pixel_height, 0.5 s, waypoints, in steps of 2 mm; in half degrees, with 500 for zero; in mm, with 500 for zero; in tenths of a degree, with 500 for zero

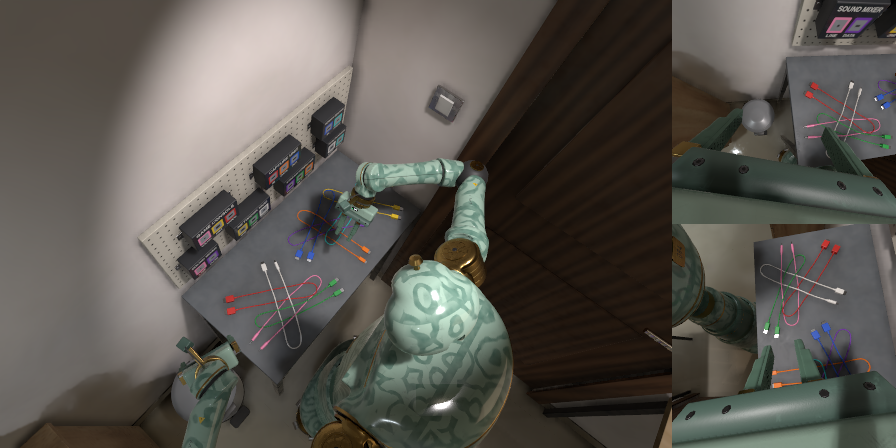R 141 1073 518, -27 86 -43, -85 0 52, 30. L -204 1042 159, -27 87 42, 83 0 55, 110. Base. Camera 2103, 10 89 45, 99 -11 0

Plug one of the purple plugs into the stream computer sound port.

R352233504500422500500 L207352530499500500500 B500500500
